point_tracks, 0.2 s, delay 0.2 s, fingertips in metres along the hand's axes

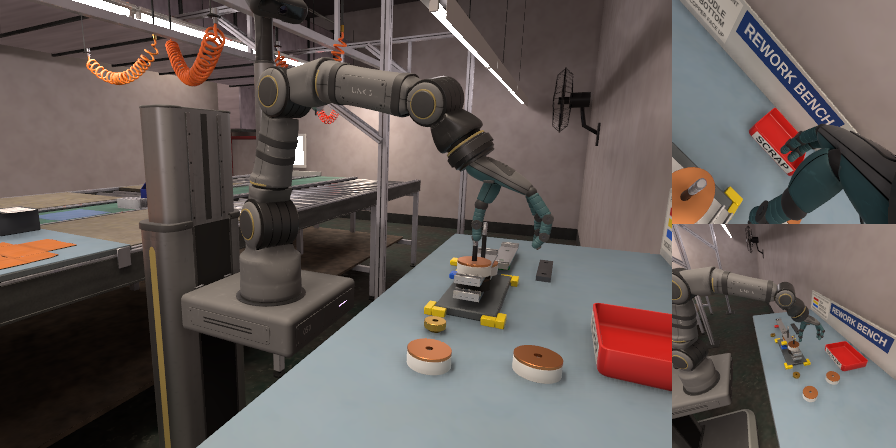R 241 17 587, 0 98 18, 88 8 -46, 67, tips 13 -1 105, 18 79 105, 3 79 106. Base. Camera 258, 0 -98 -19
0: (512.1, 148.8, 0.565)
1: (473.7, 232.3, 0.607)
2: (539.6, 238.3, 0.568)
3 thumb: (0.013, -0.001, 0.105)
4 index: (0.018, 0.079, 0.105)
5 middle: (0.003, 0.079, 0.106)
base: (0.000, 0.000, 0.000)

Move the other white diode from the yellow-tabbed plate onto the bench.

0: (482.1, 149.4, 0.633)
1: (449.1, 224.3, 0.675)
2: (506.4, 229.4, 0.636)
